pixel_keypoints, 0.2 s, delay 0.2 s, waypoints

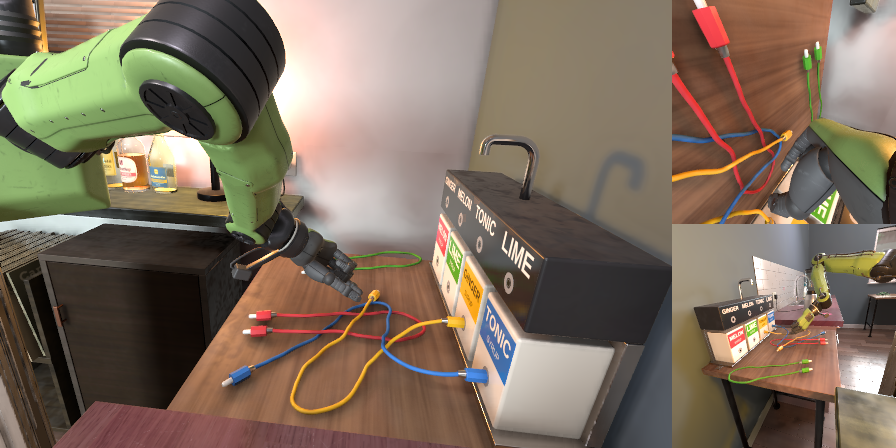R 33 120 601, 78 62 -10, 13 0 99, 19, tips 15 23 124, 15 71 126, 6 43 74, -10 40 66. Base. Camera 393, 5 -94 -34

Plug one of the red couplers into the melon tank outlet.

R464546509516611512517606503t500500500i500499500m500500500r500501499 B500500500
